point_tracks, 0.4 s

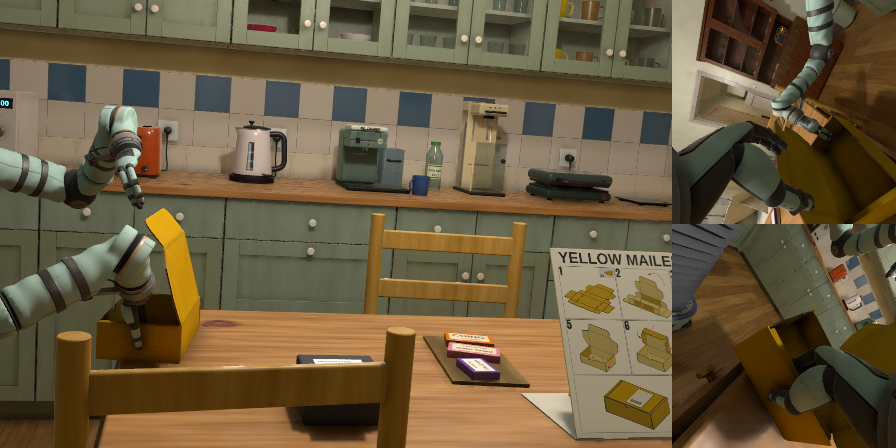R -341 206 1399, 11 98 18, -19 -16 97, 3, tips 15 33 104, 18 49 105, 4 48 104. L -389 -43 1575, 34 94 0, -17 6 98, 63, tips 12 -1 105, 17 -76 105, 3 -77 105. Base. Camera 460, 8 -99 -14
0: (128.0, 274.6, 1.378)
1: (138.6, 343.2, 1.388)
2: (139.2, 339.2, 1.410)
3: (0.015, 0.033, 0.104)
4: (0.018, 0.049, 0.105)
5: (0.004, 0.048, 0.104)
10: (115.8, 143.3, 1.576)
11: (137.8, 202.9, 1.616)
12: (134.7, 199.0, 1.535)
13: (0.012, -0.001, 0.105)
14: (0.017, -0.076, 0.105)
15: (0.003, -0.077, 0.105)
base: (0.000, 0.000, 0.000)

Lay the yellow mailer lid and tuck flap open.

0: (128.0, 275.5, 1.378)
1: (138.6, 343.9, 1.390)
2: (139.1, 340.4, 1.409)
3: (0.017, 0.060, 0.089)
4: (0.017, 0.029, 0.096)
5: (0.004, 0.039, 0.100)
10: (114.0, 143.5, 1.565)
11: (134.1, 204.5, 1.595)
12: (141.4, 195.4, 1.527)
13: (0.013, -0.004, 0.105)
14: (0.017, -0.072, 0.105)
15: (0.003, -0.074, 0.105)
